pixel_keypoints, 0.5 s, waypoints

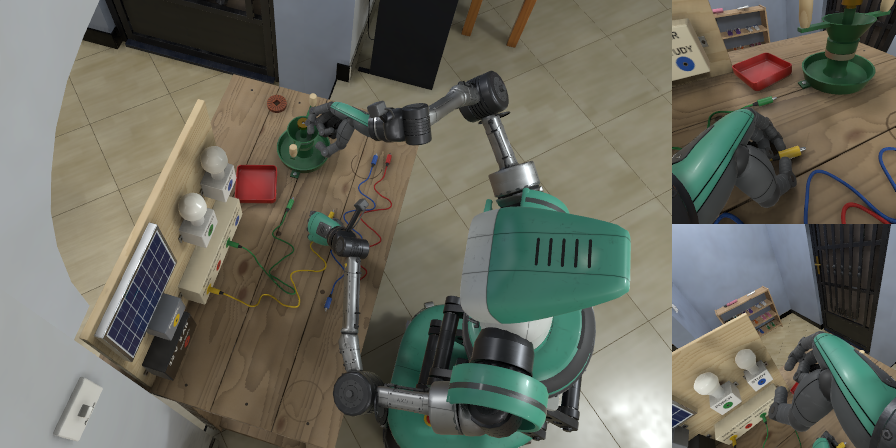R -49 -166 1179, -75 55 36, -42 -83 37, 13, tips 17 27 106, 17 66 107, 6 43 74, -10 40 65, -22 39 60. L -19 -11 1587, 17 -7 98, 92 37 -13, 1, tips 18 -34 106, 19 -56 107, 6 -43 69, -10 -40 61, -21 -39 55. Base. Camera 1423, 4 -43 -90

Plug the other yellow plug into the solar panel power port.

R520321500478387499470365501t500499500i500500500m499500500r500500499l500500500 L478499470490494473485492472t500496499i501504498m500500495r500499497l500499497 B500500500
